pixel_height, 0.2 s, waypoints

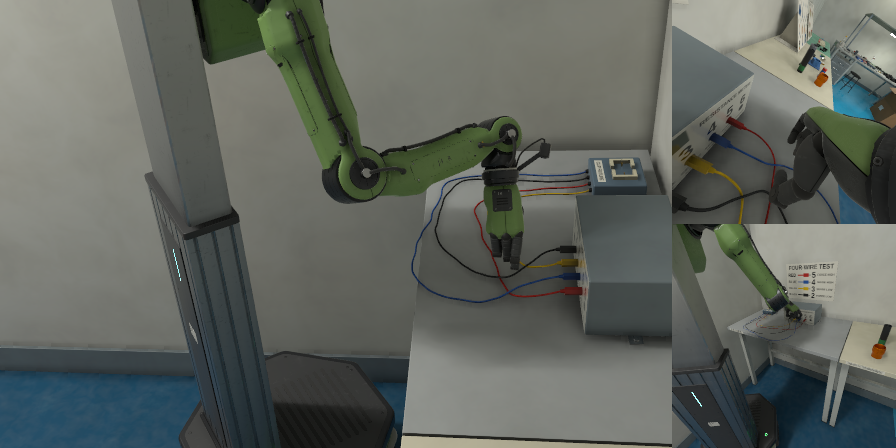R 237 974 1295, 11 99 5, -16 7 -99, 29, tips 16 17 106, 16 78 107, 6 44 74, -10 40 66. Base. Camera 1061, -5 56 83, 100 9 0

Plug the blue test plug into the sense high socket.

R504253093499498501501t500500500i500500500m500500500r500500500 B500500500
